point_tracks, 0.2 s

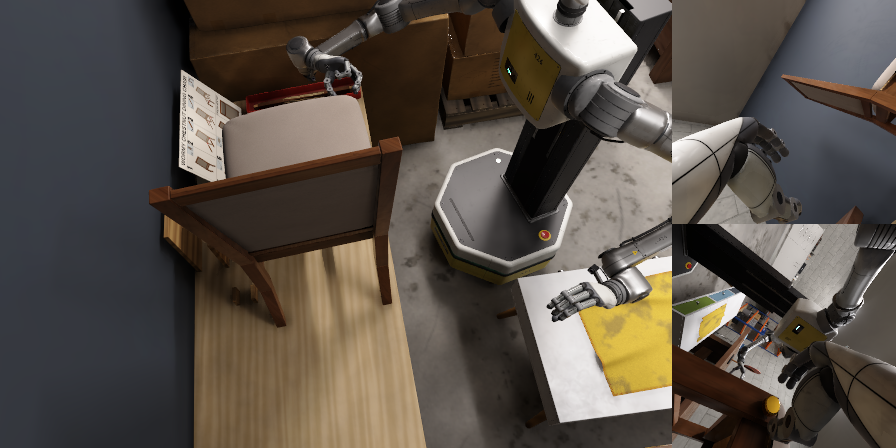R 26 -406 1530, 17 87 -46, 95 -27 -14, 49, tips 13 18 134, 25 83 135, 7 83 135, -11 43 71. L 543 217 1233, -82 55 12, 40 41 82, 59, tips 12 -13 134, 25 -89 135, 6 -89 135, -11 -89 131. Base. Camera 1598, -10 -43 -90
0: (336.5, 62.3, 1.585)
1: (332.6, 94.1, 1.534)
2: (354.2, 87.2, 1.525)
3: (0.013, 0.018, 0.134)
4: (0.025, 0.083, 0.135)
5: (0.007, 0.083, 0.135)
6: (-0.011, 0.043, 0.071)
10: (598.0, 284.8, 1.218)
11: (555.3, 315.1, 1.265)
12: (554.1, 306.5, 1.200)
13: (0.012, -0.013, 0.134)
14: (0.025, -0.089, 0.135)
15: (0.006, -0.089, 0.135)
16: (-0.011, -0.089, 0.131)
base: (0.000, 0.000, 0.000)

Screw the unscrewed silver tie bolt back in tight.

0: (335.8, 61.9, 1.584)
1: (332.2, 90.1, 1.519)
2: (353.8, 90.9, 1.540)
10: (598.0, 284.8, 1.218)
11: (555.4, 315.0, 1.265)
12: (554.2, 306.5, 1.200)
13: (0.013, -0.013, 0.134)
16: (-0.011, -0.090, 0.131)
